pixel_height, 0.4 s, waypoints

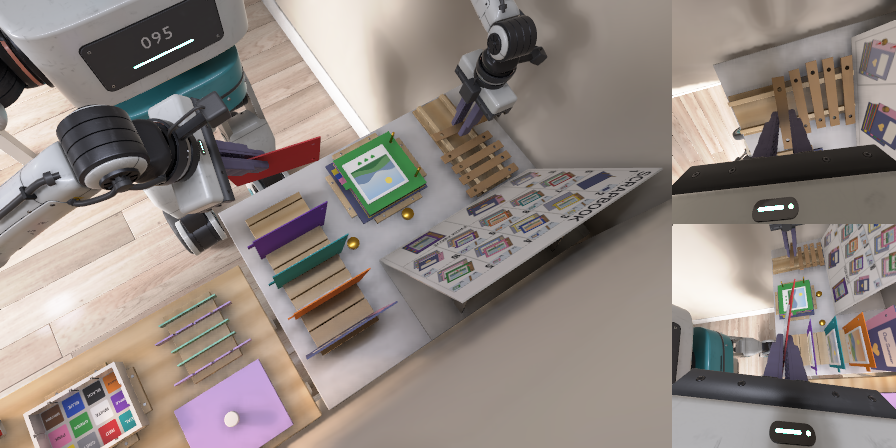R -96 560 292, 39 83 39, 33 27 -90, 5. L 315 797 518, 0 100 0, 44 0 -90, 19. Base. Camera 859, 4 94 33, 100 -4 0

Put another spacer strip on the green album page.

R281183284562546510495 L442128085500566500491 B500500500
